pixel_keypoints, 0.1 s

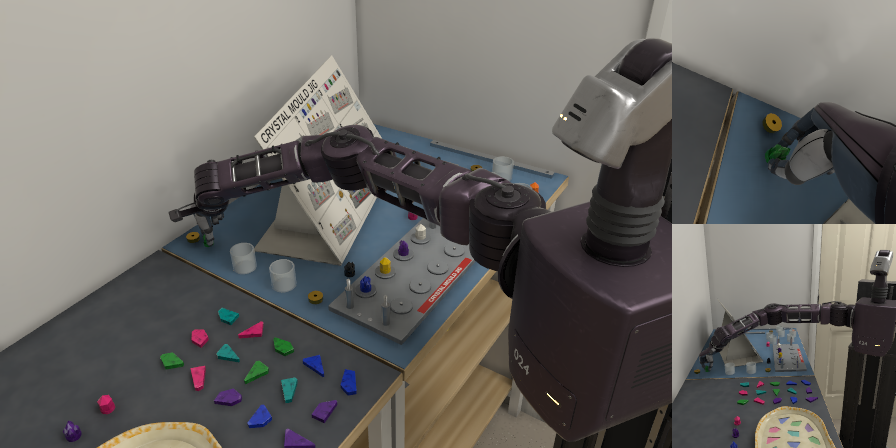R -263 29 1280, 7 82 57, -45 -49 75, 4, tips 13 27 104, 13 52 105, 6 36 54, -8 33 50, -18 34 44. Base. Camera 759, -6 -82 -57

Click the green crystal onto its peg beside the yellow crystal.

R357423473370504476366497473t501508498i501492498m500501499r500501498l500500500 B500500500
